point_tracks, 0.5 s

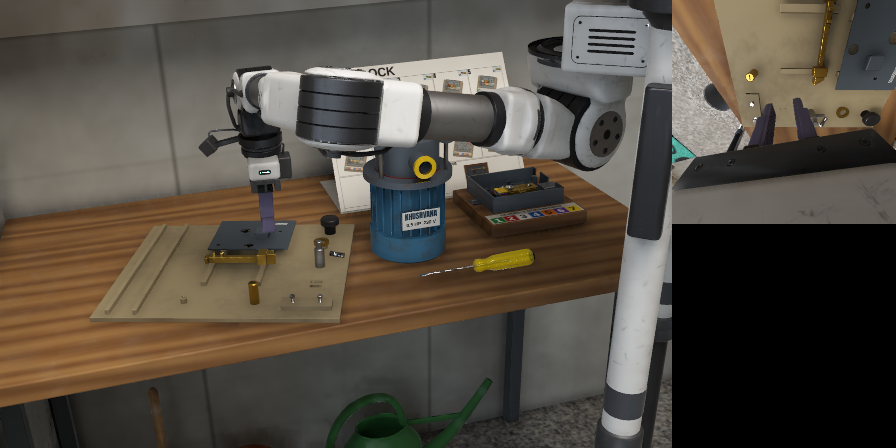R -113 -5 1321, 4 91 42, -15 -41 90, 26. Base. Camera 663, -5 -91 -41
0: (260.6, 151.2, 1.271)
1: (267.7, 225.4, 1.300)
2: (265.7, 214.2, 1.342)
base: (0.000, 0.000, 0.000)

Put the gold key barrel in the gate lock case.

0: (241.6, 191.3, 1.232)
1: (249.6, 266.9, 1.260)
2: (247.5, 254.3, 1.302)
